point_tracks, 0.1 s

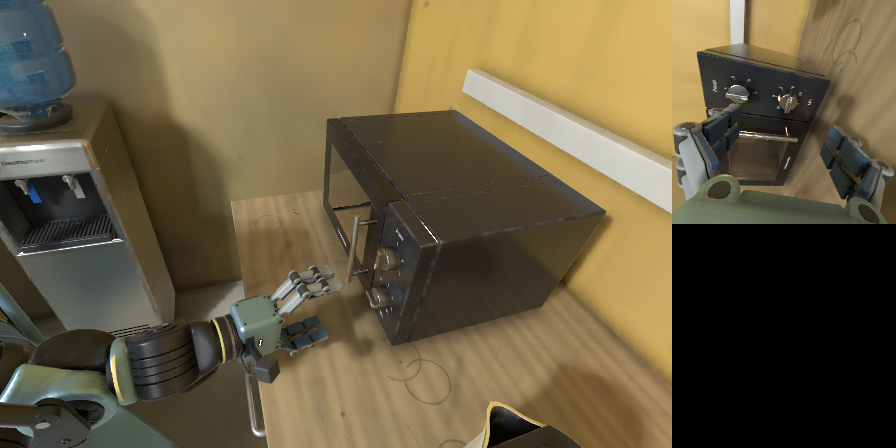R -15 135 588, 84 -17 51, -20 79 58, 115. Camera 590, 6 -78 -63
0: (258.4, 325.8, 0.526)
1: (333.9, 274.8, 0.549)
2: (319.4, 327.5, 0.627)

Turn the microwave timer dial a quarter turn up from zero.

0: (242.1, 323.4, 0.511)
1: (321.5, 271.9, 0.536)
2: (305.5, 328.2, 0.614)
